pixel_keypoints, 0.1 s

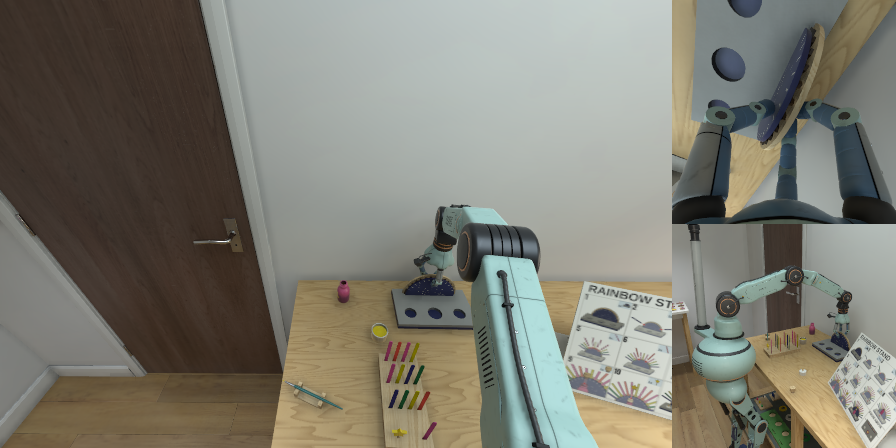R 336 191 928, 0 81 58, 9 -58 81, 16, tips 0 -20 146, 14 9 143, -4 10 145. Base. Head -15 35. Camera 787, 0 -82 -57

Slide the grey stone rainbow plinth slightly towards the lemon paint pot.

R602542500597590488593570511t500492501i512505503m478507501 B500500500
